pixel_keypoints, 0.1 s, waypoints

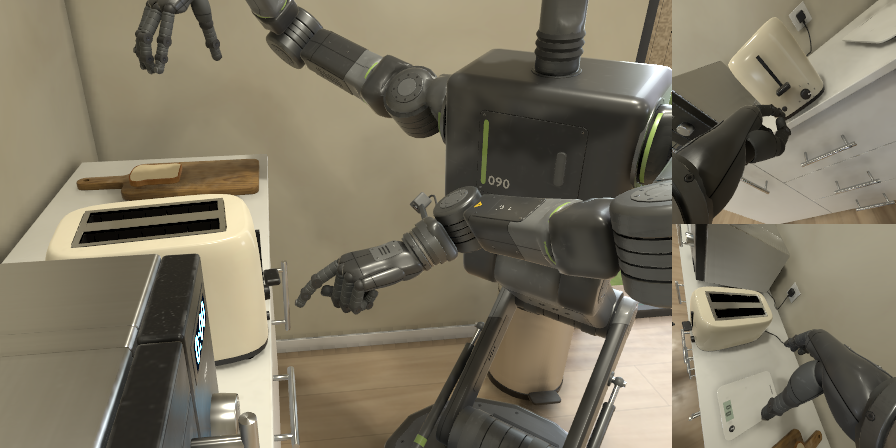R -234 -260 886, 1 89 45, -62 36 -70, 96, tips 15 -12 123, 21 106 124, 4 106 125, -13 107 122, -28 104 102. L 10 132 812, -36 87 35, 91 23 35, 0, tips 33 -78 95, 29 -110 121, 5 -40 64, -10 -37 58, -22 -37 54. Camera 518, -1 -89 -46

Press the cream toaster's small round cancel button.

R341136500380245500321262500 L520545500496651500484647500t500499499i500500500m500500500r500500500l500501501
